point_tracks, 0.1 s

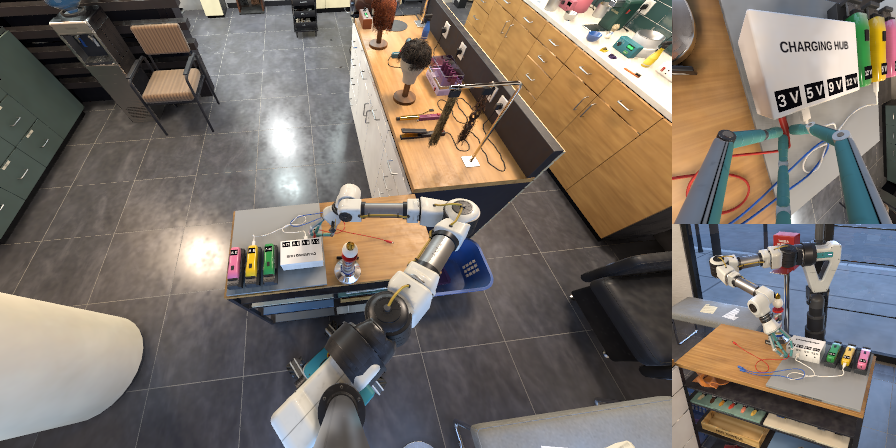R -92 43 1098, -49 49 72, -72 -69 -2, 5, tips 0 -8 199, 12 7 199, -4 1 198. Base. Head -42 60. Camera 1026, 0 -49 -87
0: (327.0, 219.3, 1.011)
1: (316.7, 234.4, 1.098)
2: (312.8, 230.6, 1.098)
3: (0.000, -0.008, 0.199)
4: (0.012, 0.007, 0.199)
5: (-0.004, 0.001, 0.198)
base: (0.000, 0.000, 0.000)
head: (-0.734, 1.048)

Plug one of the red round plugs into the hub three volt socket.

0: (327.0, 220.2, 1.009)
1: (316.5, 235.1, 1.096)
2: (313.0, 231.6, 1.096)
3: (0.001, -0.003, 0.197)
4: (-0.006, -0.003, 0.191)
5: (0.014, -0.003, 0.190)
head: (-0.733, 1.048)
